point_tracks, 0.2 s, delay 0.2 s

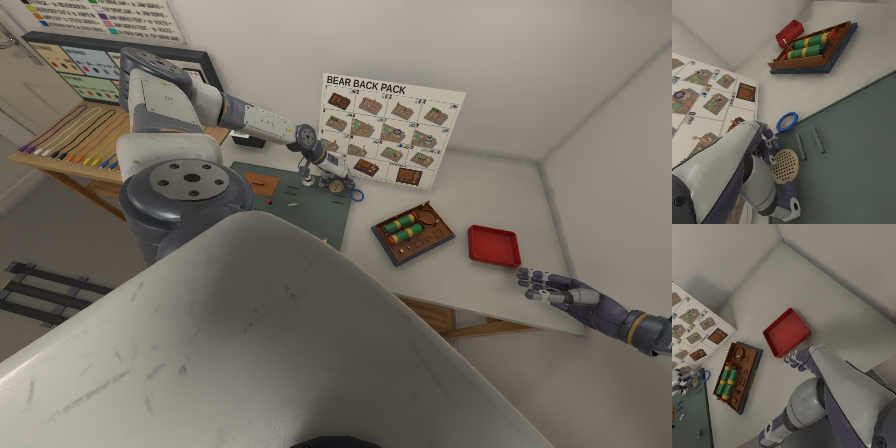R 418 129 486, -83 -13 54, 56 -20 81, 96, tips 15 -12 123, 21 106 124, 4 106 125, -13 107 122, -28 104 102. L 3 -129 793, 0 49 87, -100 -4 2, 32, tips 15 -14 109, 15 -79 109, 6 -43 74, -10 -40 66, -22 -39 60. Base. Head 47 60. Camera 633, 0 -49 -87
0: (610.2, 299.8, 0.421)
1: (531.4, 294.4, 0.439)
2: (524.2, 272.3, 0.533)
3: (0.015, -0.012, 0.123)
4: (0.021, 0.106, 0.124)
5: (0.004, 0.106, 0.125)
6: (-0.013, 0.107, 0.122)
7: (-0.028, 0.104, 0.102)
10: (335.9, 161.9, 0.689)
11: (328.5, 186.4, 0.794)
12: (343.2, 186.8, 0.792)
13: (0.015, -0.014, 0.109)
14: (0.015, -0.079, 0.109)
15: (0.006, -0.043, 0.074)
16: (-0.010, -0.040, 0.066)
17: (-0.022, -0.039, 0.060)
base: (0.000, 0.000, 0.000)
head: (0.826, 1.055)

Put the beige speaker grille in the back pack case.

0: (609.8, 299.5, 0.422)
1: (531.3, 294.1, 0.440)
2: (524.0, 272.1, 0.534)
10: (335.7, 162.9, 0.692)
11: (329.3, 187.1, 0.797)
12: (341.9, 187.6, 0.796)
13: (0.016, -0.019, 0.106)
14: (0.017, -0.074, 0.107)
15: (0.006, -0.043, 0.075)
16: (-0.010, -0.041, 0.067)
17: (-0.021, -0.039, 0.060)
